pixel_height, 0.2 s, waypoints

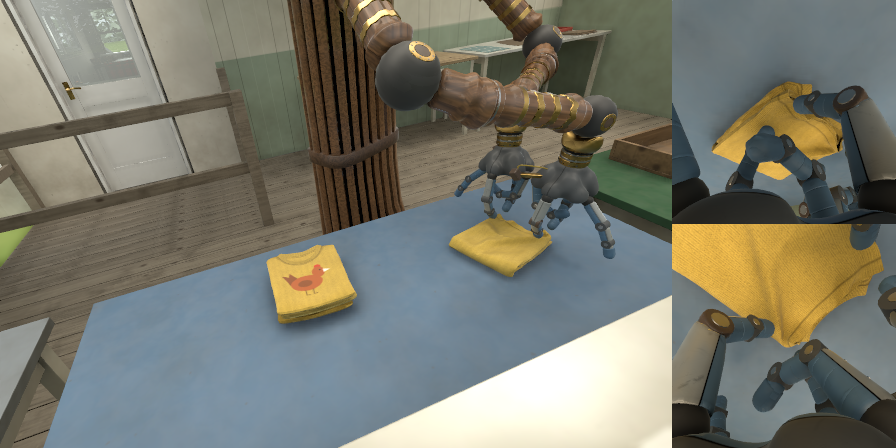R 471 529 719, -8 99 6, 83 4 56, 42, tips 0 -29 177, -26 0 113, 0 32 179, -139 0 161. L 404 532 831, -4 99 -15, 82 12 56, 41, tips 0 29 177, 141 0 160, 0 -32 179, 26 0 113. Base. Camera 586, -6 54 84, 99 11 0

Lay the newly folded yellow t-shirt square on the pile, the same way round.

R544229051500500500501t500500500i500500500m500500500r499500499 L499210049500500500501t500500500i500500500m500500500r500500501 B500500500
